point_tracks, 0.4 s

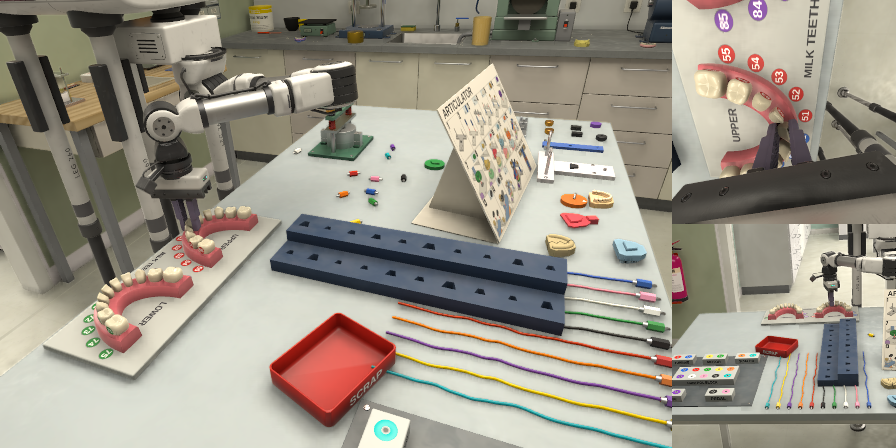R -308 0 955, 7 85 52, -99 -1 14, 15. Base. Camera 531, -5 -85 -52
0: (175.5, 171.3, 0.893)
1: (197.3, 223.2, 0.952)
2: (181.9, 223.0, 0.957)
base: (0.000, 0.000, 0.000)

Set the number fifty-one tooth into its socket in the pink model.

0: (175.5, 171.3, 0.893)
1: (199.9, 223.2, 0.951)
2: (179.3, 223.0, 0.958)
